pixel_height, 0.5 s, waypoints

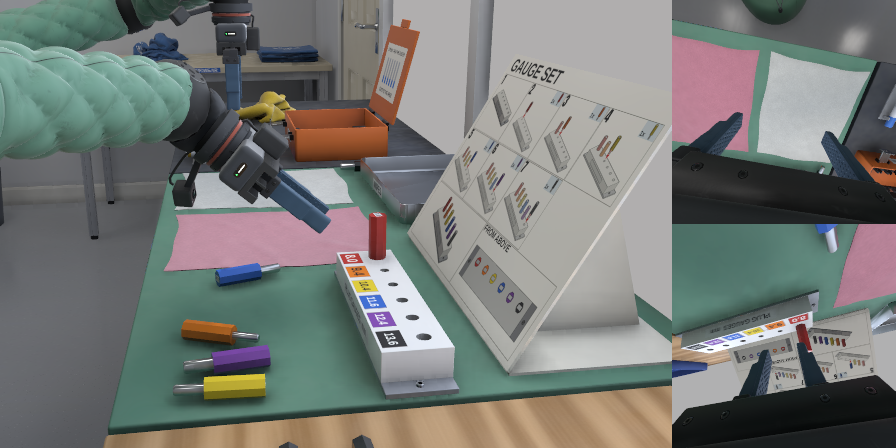R -23 256 823, 76 64 5, -6 0 100, 36. L -171 182 1253, 0 100 0, -10 0 100, 110. Base. Camera 362, 0 31 95, 100 0 0

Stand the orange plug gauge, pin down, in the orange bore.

R199262082502531527505 L234096180 B500500500
